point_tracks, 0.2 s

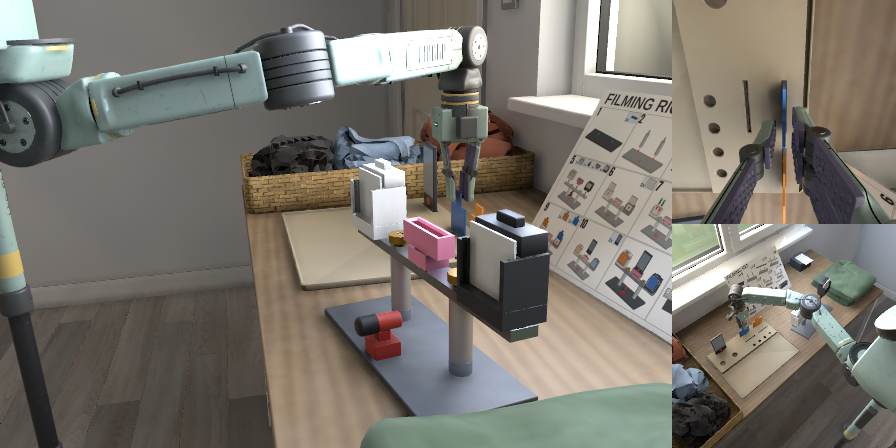R 219 -60 1121, 5 96 29, 99 -9 13, 15. Base. Camera 376, -5 -96 -29
0: (458.6, 121.8, 1.086)
1: (448.3, 190.1, 1.119)
2: (467.3, 188.5, 1.123)
base: (0.000, 0.000, 0.000)

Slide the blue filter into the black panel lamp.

0: (458.5, 123.3, 1.088)
1: (448.3, 191.4, 1.121)
2: (467.2, 189.8, 1.125)
